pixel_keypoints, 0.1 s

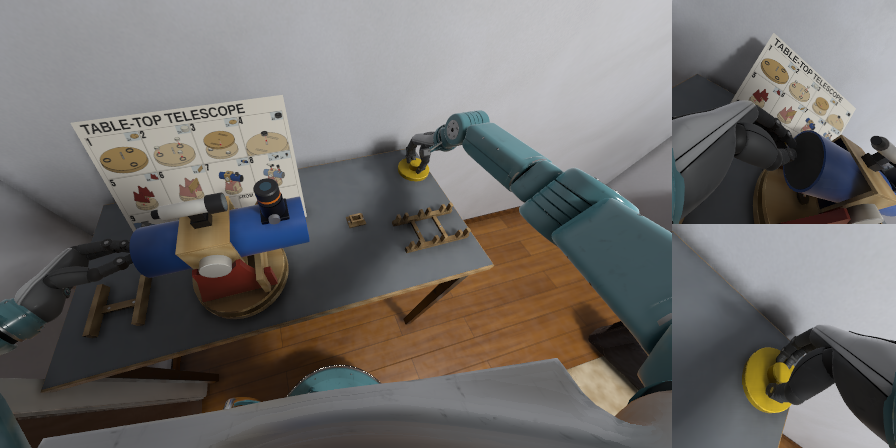R 248 -186 753, 0 56 83, -26 -80 54, 34, tips 15 23 124, 23 71 125, 7 71 125. L -357 53 423, 88 -23 41, 46 63 -63, 0, tips 15 -40 124, 24 -54 125, 6 -54 125. Base. Camera 549, 0 -56 -83

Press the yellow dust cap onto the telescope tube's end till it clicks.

R590360500581417504575403497t500504500i500496501m500496501 L204576500297551496298535504t500502501i500498501m500498501 B500500500
